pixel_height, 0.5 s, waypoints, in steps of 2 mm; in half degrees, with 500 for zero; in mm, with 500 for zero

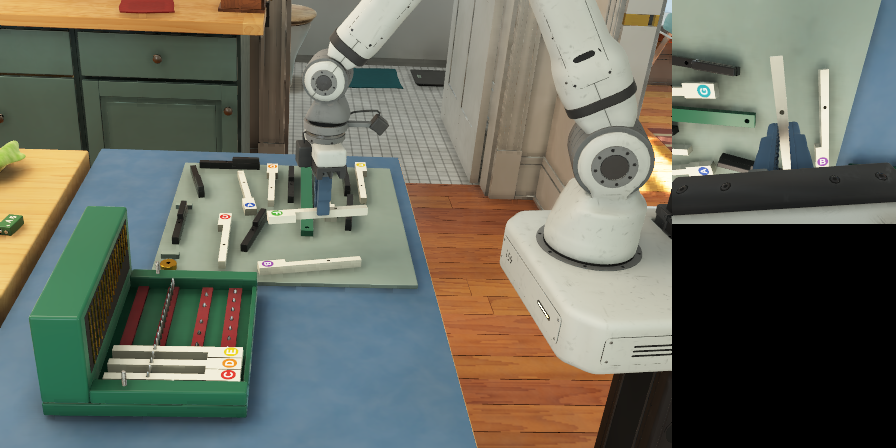R 6 598 1190, 0 100 0, 22 0 -98, 11. Camera 1571, 2 47 88, 100 -5 0

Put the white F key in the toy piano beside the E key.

R293222491499409499489
